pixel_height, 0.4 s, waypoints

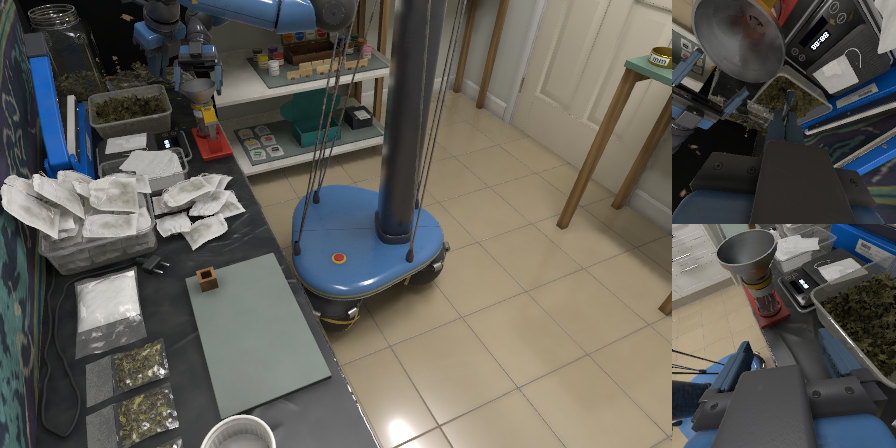R -362 523 1125, 8 53 -84, -100 -1 -9, 94. L -406 415 997, -38 88 28, -61 -1 -79, 6. Base. Camera 595, 0 66 75, 100 -1 0

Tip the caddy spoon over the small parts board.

L192073182497513495494 B500500500
